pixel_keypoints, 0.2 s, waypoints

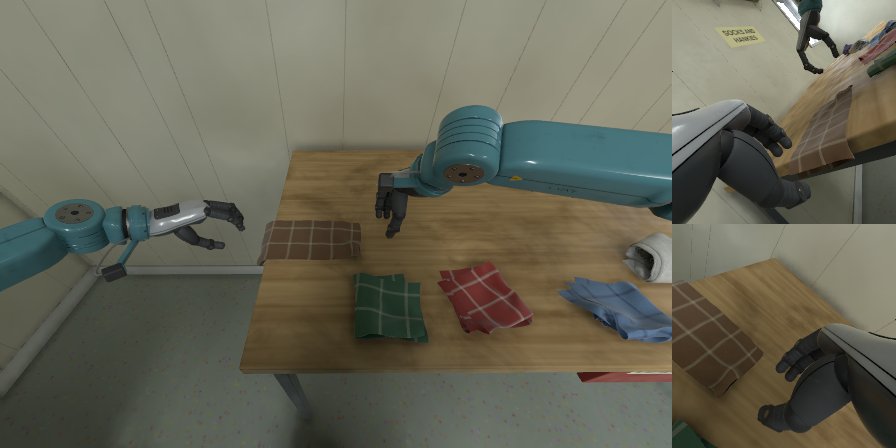R 99 -5 477, -13 77 63, -10 -64 76, 43, tips 15 17 124, 21 76 125, 4 76 126. L -230 23 518, 49 42 76, -72 69 8, 45, tips 15 -17 124, 21 -77 126, 4 -77 126. Base. Head 0 45. Camera 1227, 0 -71 -71

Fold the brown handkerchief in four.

R567412500553513495545480505t500500500i500500500m500500500 L337479542385530530405498511t500500500i500500500m500500500 B500500500
